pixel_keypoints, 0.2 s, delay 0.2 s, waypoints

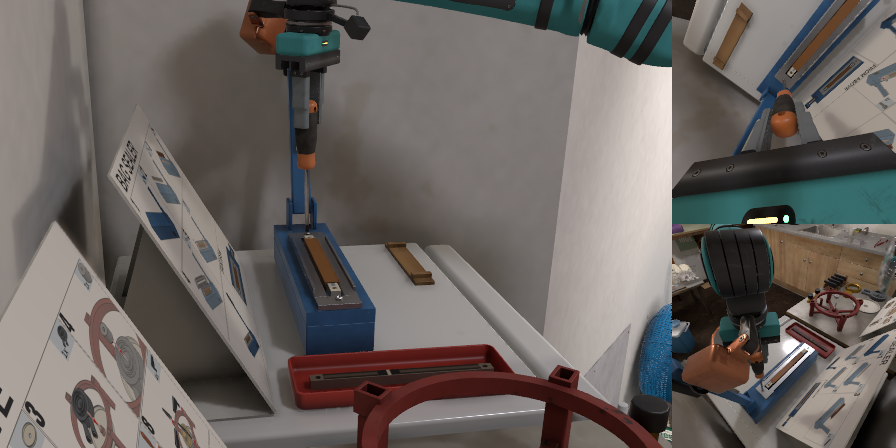R -40 -155 1060, -3 94 34, -43 30 -85, 31. Camera 429, 2 -95 -31

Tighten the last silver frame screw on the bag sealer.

R473207497468330495473339500
